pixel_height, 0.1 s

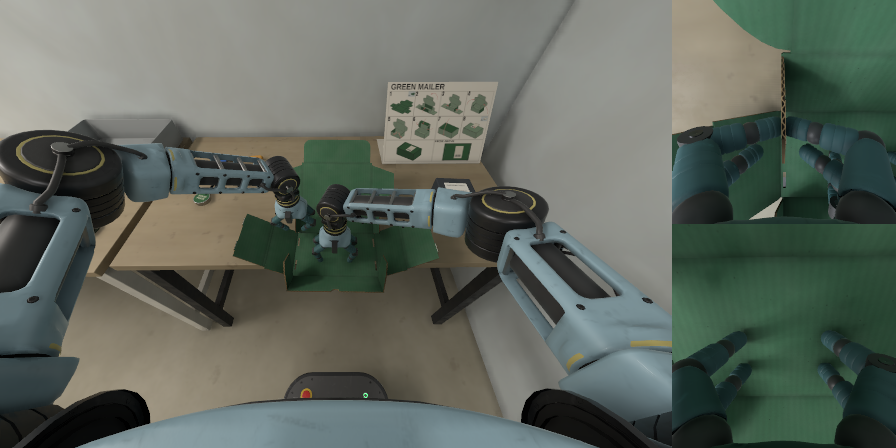R -3 589 345, 0 100 0, 100 0 -2, 69, tips 18 -43 129, 19 43 129, -19 43 129, -19 -42 129. L -120 544 425, 1 99 17, 100 0 -2, 0, tips 19 6 108, 19 -7 108, -19 -28 120, -19 23 120. Base. Head 0 52. Camera 604, 0 79 61, 100 0 0

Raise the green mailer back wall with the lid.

R335254006500500500499t500500500i500499501m500494501r500504500 L295230057499500500500t500490492i500517482m500500500r500500500 B500500500
